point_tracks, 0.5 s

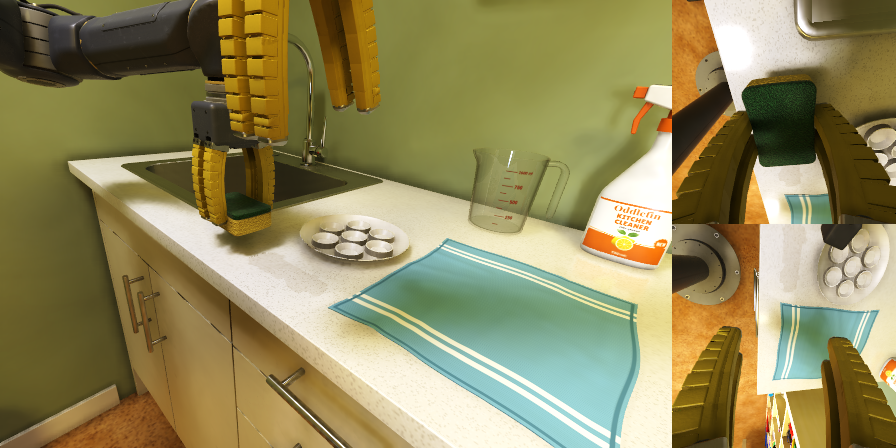R -19 -87 270, 7 85 52, 67 -43 61, 85. L -148 -19 490, -6 92 38, 66 -25 71, 57. Camera 1141, 7 -92 -38
0: (292.4, -73.7, 0.208)
1: (261.7, 134.3, 0.238)
2: (352.7, 105.0, 0.302)
10: (232.3, 128.0, 0.444)
11: (257.8, 205.2, 0.517)
12: (213.2, 216.5, 0.462)

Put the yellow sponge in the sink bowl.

0: (292.2, -73.6, 0.208)
1: (261.8, 134.2, 0.238)
2: (352.4, 105.0, 0.302)
10: (236.0, 106.0, 0.483)
11: (255.5, 180.0, 0.559)
12: (221.5, 189.4, 0.498)
